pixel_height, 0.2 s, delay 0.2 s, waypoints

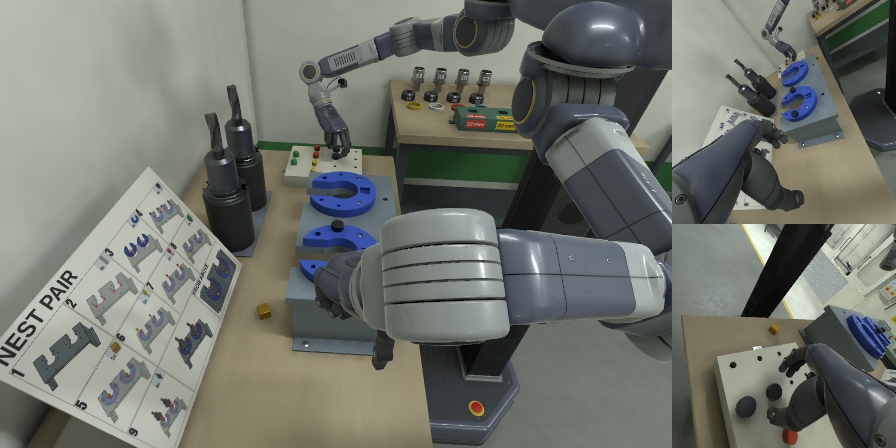R 20 583 1076, 0 100 0, 61 0 -79, 52, tips 15 13 124, 24 80 125, 6 80 126, -10 41 66, -21 40 59. L 45 364 258, 0 100 0, 30 0 -95, 73, tips 14 -3 124, 24 -90 125, 6 -91 125, -10 -40 66, -21 -39 60. Base. Camera 656, 2 64 77, 100 -3 0

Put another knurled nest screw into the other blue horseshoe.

R335152060500500500489t500506500i500495500m500495500r500500500l500500499 L364324291500501500500t500500500i500499500m500500500r500500500l500500500 B500500500
